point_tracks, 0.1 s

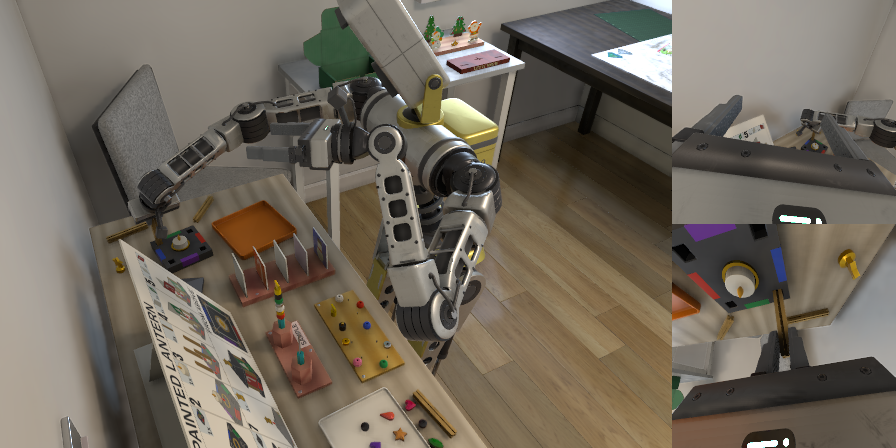R -470 -14 1417, -32 33 89, -82 37 -44, 14. L -119 -143 942, -97 -7 21, 22 -47 86, 110. Base. Camera 1003, -1 -77 -64
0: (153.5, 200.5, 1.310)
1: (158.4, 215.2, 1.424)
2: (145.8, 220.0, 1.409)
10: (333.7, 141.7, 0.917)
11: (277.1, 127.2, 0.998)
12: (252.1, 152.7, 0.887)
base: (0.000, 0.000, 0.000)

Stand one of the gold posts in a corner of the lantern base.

0: (154.6, 204.4, 1.318)
1: (157.0, 219.8, 1.429)
2: (149.3, 222.7, 1.420)
10: (333.7, 141.6, 0.917)
11: (277.2, 127.0, 0.998)
12: (252.2, 152.5, 0.887)
